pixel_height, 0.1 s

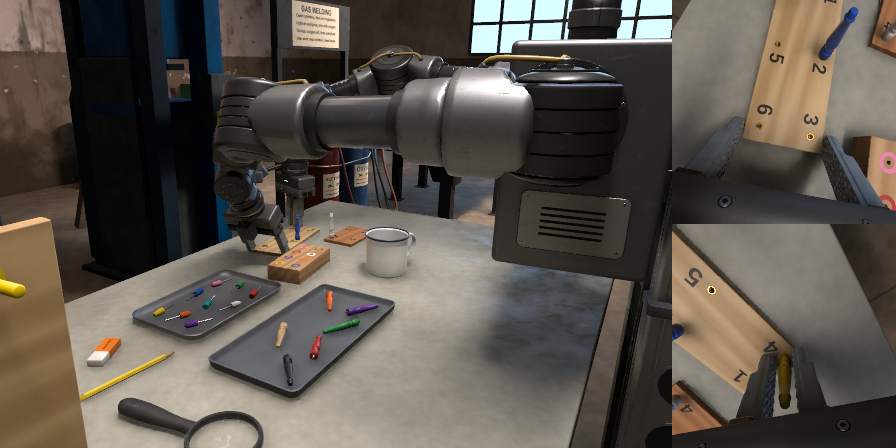R -100 374 1242, 0 100 0, -60 0 80, 18. L -147 381 1065, 21 85 49, 92 0 -38, 75. Base. Camera 397, 0 29 96, 100 0 0

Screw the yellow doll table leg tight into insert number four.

R294220023500442500500 L267247016500500500495 B500500500
